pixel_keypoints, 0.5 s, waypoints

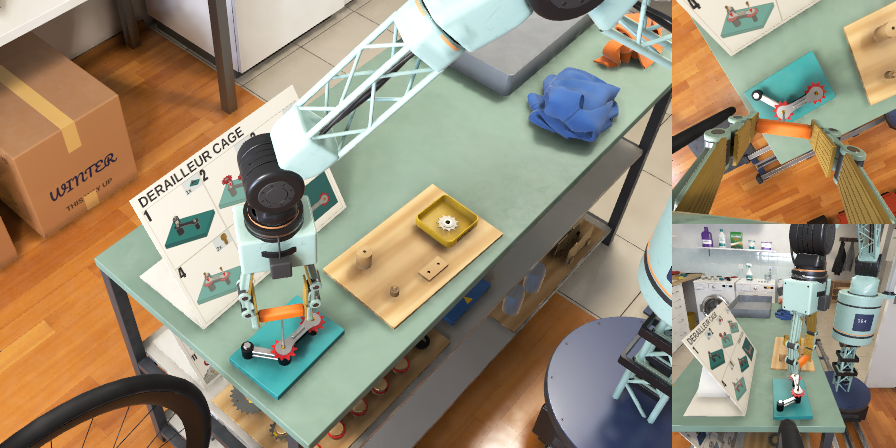R -94 147 1446, -1 65 76, 98 -15 13, 78. Camera 1385, 1 -64 -77

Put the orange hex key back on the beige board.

R446541496427612497473599496
